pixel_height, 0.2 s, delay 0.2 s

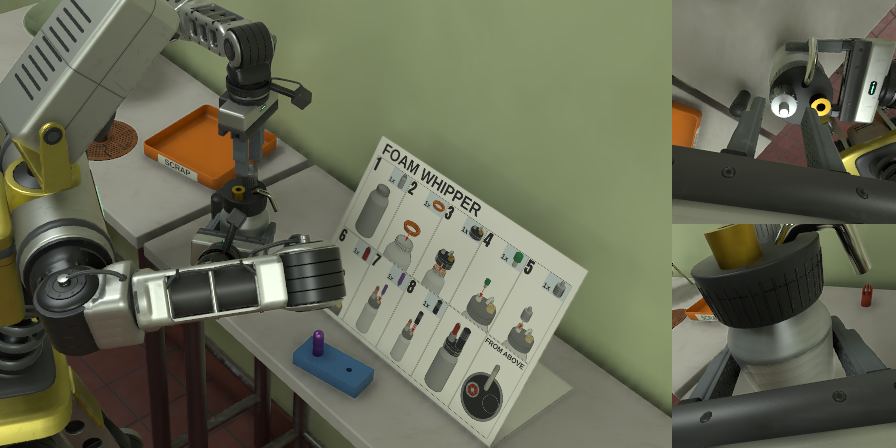R -92 1155 1450, 21 19 96, 98 0 -21, 78. L -87 1034 1465, 0 100 -1, -42 0 -91, 36. Base. Camera 1262, 3 62 78, 100 -5 0

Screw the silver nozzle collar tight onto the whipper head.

R244225108500500500492 L253142259500490500500 B500500500
